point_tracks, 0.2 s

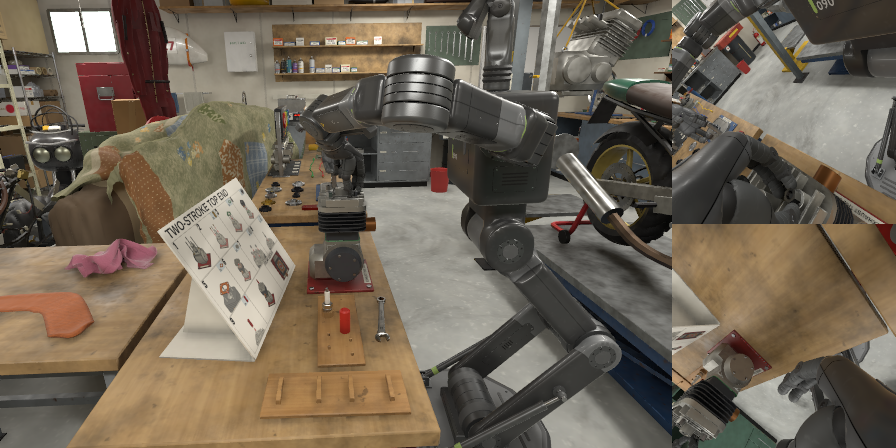R -8 -217 1341, 24 31 -92, 0 95 32, 66, tips 15 6 124, 24 87 125, 6 88 126, -10 40 66, -21 39 59. L 41 -82 995, 6 91 40, -44 39 -81, 12, tips 15 -35 122, 23 -62 124, 6 -62 124, -10 -40 65, -21 -40 59. Base. Camera 499, -2 -94 -33
0: (324.8, 152.1, 1.452)
1: (332.5, 144.6, 1.327)
2: (332.5, 170.5, 1.355)
3: (0.015, 0.006, 0.124)
4: (0.024, 0.087, 0.125)
5: (0.006, 0.088, 0.126)
6: (-0.010, 0.040, 0.066)
7: (-0.021, 0.039, 0.059)
10: (349.3, 141.4, 0.946)
11: (348.8, 191.9, 0.982)
12: (354.1, 187.8, 1.007)
13: (0.015, -0.035, 0.122)
14: (0.023, -0.062, 0.124)
15: (0.006, -0.062, 0.124)
16: (-0.010, -0.040, 0.065)
17: (-0.021, -0.040, 0.059)
base: (0.000, 0.000, 0.000)

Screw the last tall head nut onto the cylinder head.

0: (324.7, 152.4, 1.453)
1: (332.4, 144.7, 1.328)
2: (332.4, 170.7, 1.356)
3: (0.014, 0.006, 0.125)
5: (0.006, 0.088, 0.125)
6: (-0.010, 0.040, 0.065)
10: (349.1, 141.3, 0.946)
11: (349.6, 191.0, 0.987)
12: (352.7, 188.4, 1.003)
13: (0.018, -0.060, 0.111)
14: (0.021, -0.048, 0.119)
15: (0.006, -0.050, 0.119)
16: (-0.010, -0.040, 0.062)
17: (-0.020, -0.040, 0.056)
